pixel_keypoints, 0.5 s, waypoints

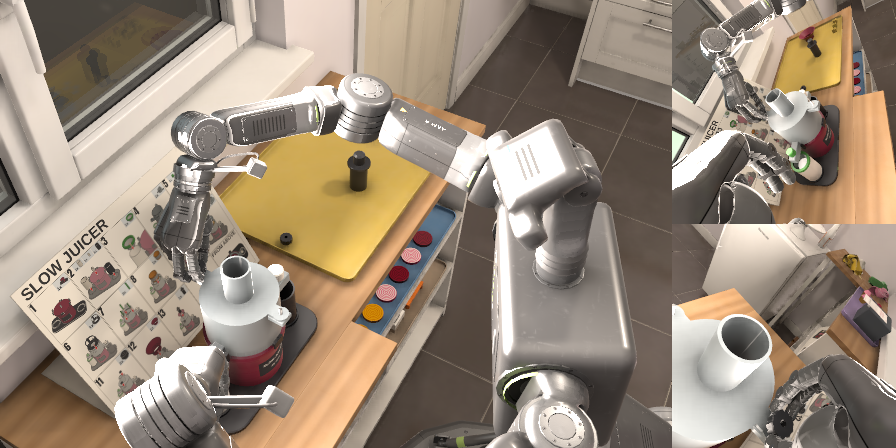R -229 69 1204, 0 67 75, -28 72 -64, 18, tips 15 30 124, 24 63 125, 6 64 125, -9 40 58, -21 40 53. L -148 226 882, 0 67 74, 7 74 -67, 32, tips 15 -23 124, 24 -70 125, 6 -70 125, -10 -40 66, -22 -39 59. Base. Camera 1957, 0 -68 -74

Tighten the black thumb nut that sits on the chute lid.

R353487500370558491356564507t503522492i497489496m499489495r499502498l500501499 L365698500377807498379745502t500500500i500500500r500500500l501500499 B500500501
